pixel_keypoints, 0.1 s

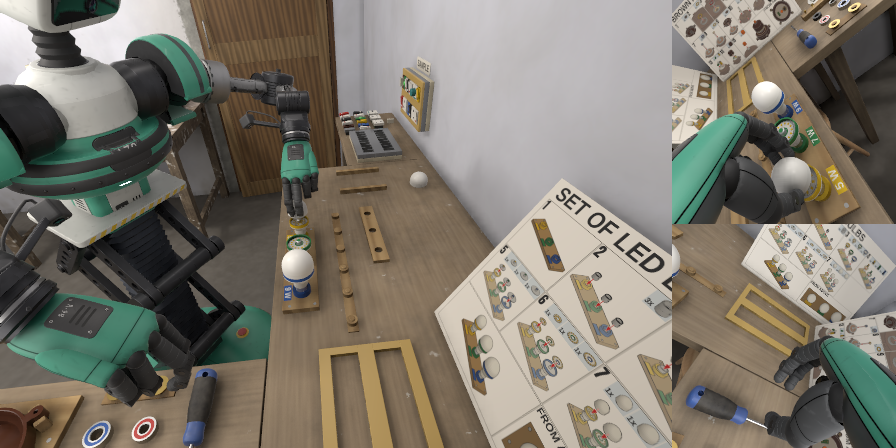R -205 170 370, 7 81 58, 100 -5 -5, 32, tips 15 23 124, 24 71 125, 6 70 125, -10 40 66, -22 39 59. L -90 -42 733, 5 82 57, -9 -56 82, 33, tips 15 -22 124, 24 -69 125, 5 -70 125, -10 -43 56, -22 -41 51. Base. Camera 1297, -6 -81 -58

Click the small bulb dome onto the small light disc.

R269617500295723500343722500t500500500i500500499m500500500l500500500 L451399500459466494459480511t502471490i498515496m500515495r500500500l500500500
